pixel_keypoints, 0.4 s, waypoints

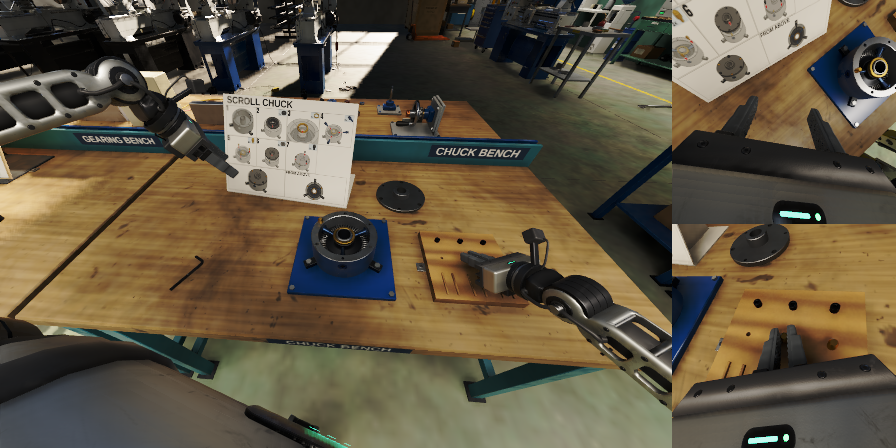R 329 81 552, -23 -18 96, 96 -21 19, 11. L -255 -141 522, 42 38 83, 56 61 -56, 70. Base. Head 19 47. Camera 494, 0 -68 -73

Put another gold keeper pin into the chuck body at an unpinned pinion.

R680555439625530453632528450 B500500500 E500499
